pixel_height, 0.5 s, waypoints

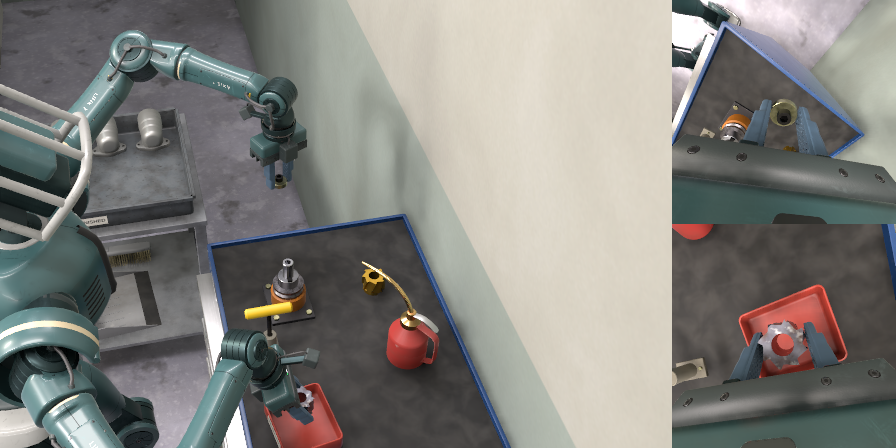R -24 1297 888, 45 89 11, 23 0 -97, 49. L -86 1184 1370, -1 100 0, 78 1 63, 32. Base. Camera 1366, 2 69 72, 100 -3 0

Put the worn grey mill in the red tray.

R301409054500500500481 L278178182500500500492 B500500500
